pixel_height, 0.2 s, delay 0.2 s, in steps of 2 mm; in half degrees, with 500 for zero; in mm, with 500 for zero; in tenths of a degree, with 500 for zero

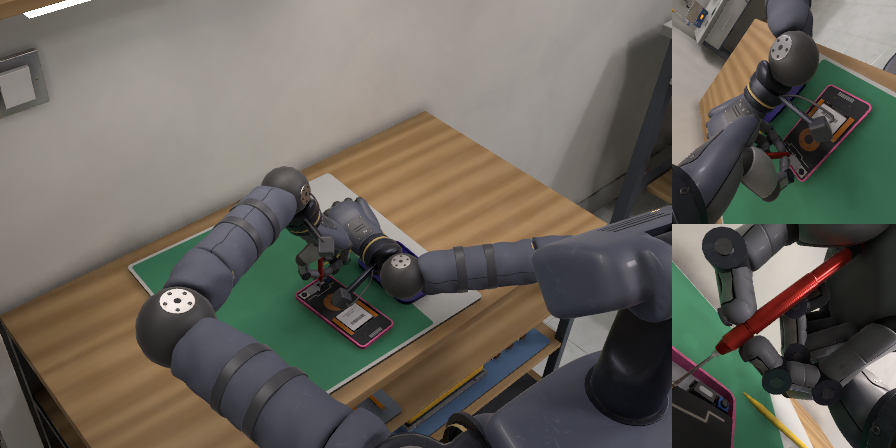R 12 961 1090, -26 64 73, -52 -73 45, 0, tips 35 65 102, 21 42 64, 5 40 64, -10 38 59, -22 38 55. L -8 953 948, -23 97 -3, -83 -21 -52, 0, tips 18 -36 106, 18 -57 107, 6 -45 63, -10 -43 56, -22 -42 51. Base. Camera 1796, 2 66 75, 100 -2 0

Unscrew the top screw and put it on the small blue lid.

R329224418t500500500i500500501m500500500r500500500l500500500 L316278420500472500500t500492495i501505497m500500500r500501500l500500500
